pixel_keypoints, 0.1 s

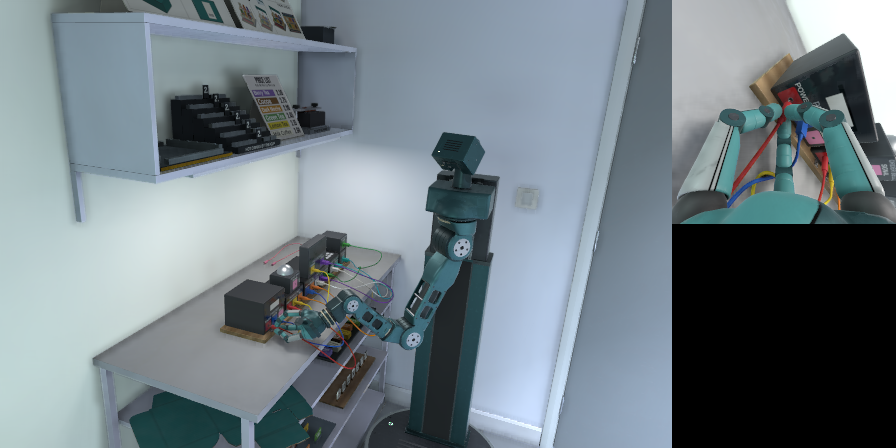R -182 333 1563, -91 18 38, 16 -69 70, 6, tips 0 -12 151, 8 5 150, -11 6 151. Base. Camera 1671, 4 -95 -30

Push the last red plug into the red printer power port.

R475648501442656503443649498t499515492i487492491m517484487
